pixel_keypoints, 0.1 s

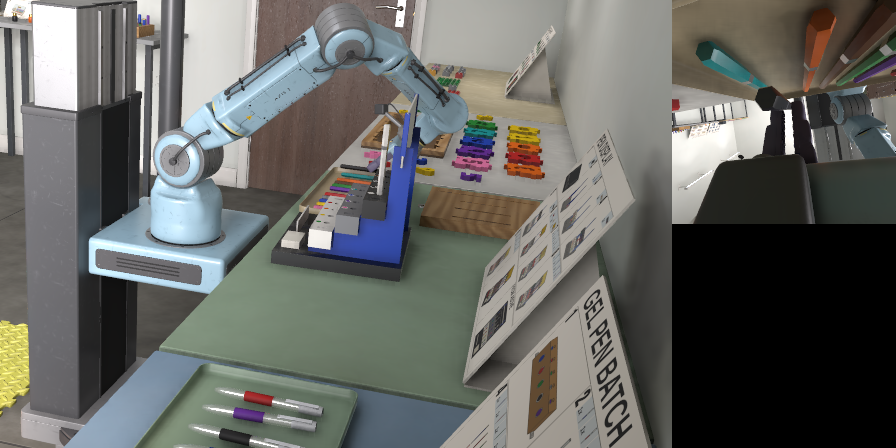R 84 -130 1843, -77 54 34, -20 30 -93, 8. Base. Camera 494, 9 -94 -31

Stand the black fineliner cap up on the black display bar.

R581356497539402496537405499 B500500500
